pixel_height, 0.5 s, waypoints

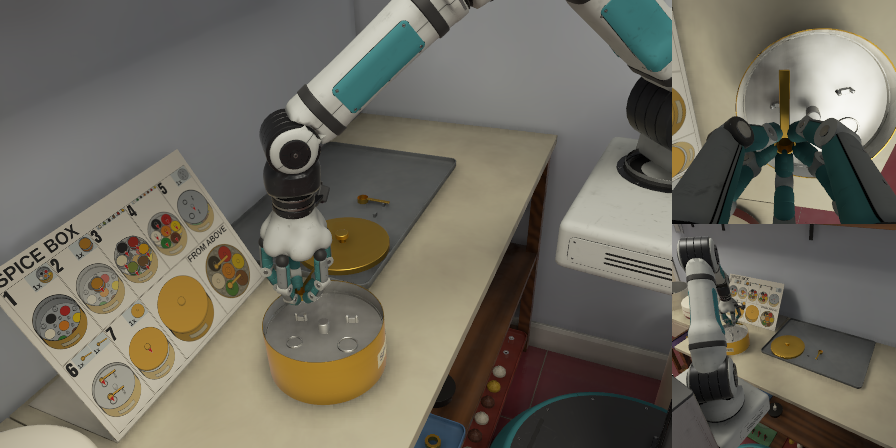R -105 564 716, -7 100 3, 24 5 -97, 15, tips 0 -16 147, 16 -4 147, 10 13 147, -9 12 147, -14 -5 146. Base. Camera 708, -5 53 85, 100 9 0

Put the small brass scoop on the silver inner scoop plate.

R288312151500475501485t500506497i489499495m492493495r506493496l508503496 B500500500
